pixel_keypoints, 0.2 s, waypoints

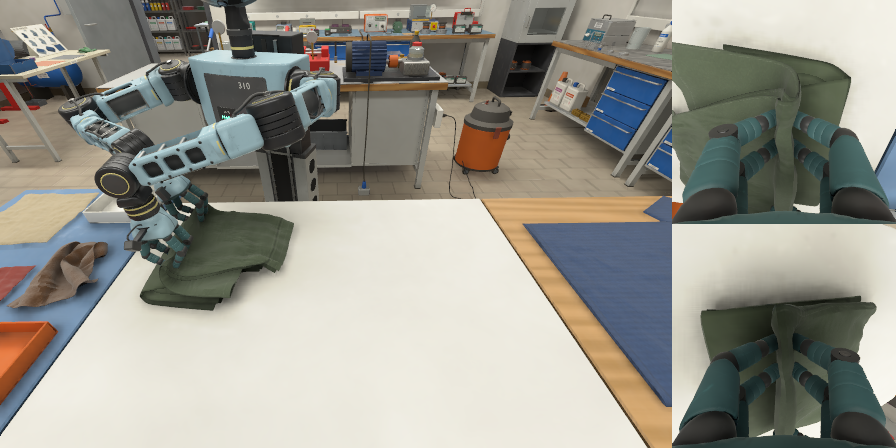R -379 -24 830, 43 71 56, 90 -35 -24, 3, tips 18 -9 128, 19 11 129, -19 12 130, -19 -9 128. L -374 80 699, 11 78 62, -99 11 5, 3, tips 18 10 128, 19 -9 128, -19 -10 129, -19 10 129. Base. Camera 571, -1 -78 -62

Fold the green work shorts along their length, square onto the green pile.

R326439507357490505360487508t500525484i500461469m500459468r500537470 L309493509330554507337553508t500474484i500537470m500537470r500462470 B500500500
